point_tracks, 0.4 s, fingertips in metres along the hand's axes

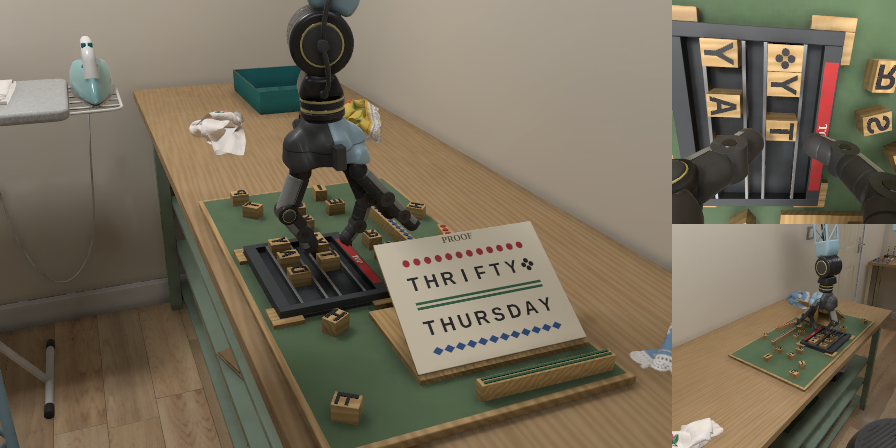R -10 15 958, 4 90 43, 93 -19 31, 33, tips 0 -30 176, 30 112 167, 0 27 178, -30 119 162. Camera 484, 1 -91 -41
0: (323.9, 155.1, 0.907)
1: (310.6, 236.8, 0.950)
2: (344.8, 229.7, 0.967)
3 thumb: (0.000, -0.030, 0.176)
4 index: (0.030, 0.112, 0.167)
5 middle: (0.000, 0.027, 0.178)
6 ring: (-0.030, 0.119, 0.162)

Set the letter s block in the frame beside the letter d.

0: (362.5, 145.1, 0.931)
1: (348.6, 226.2, 0.971)
2: (378.7, 217.1, 0.995)
3 thumb: (0.000, -0.029, 0.176)
4 index: (0.030, 0.123, 0.159)
6 ring: (-0.030, 0.123, 0.158)
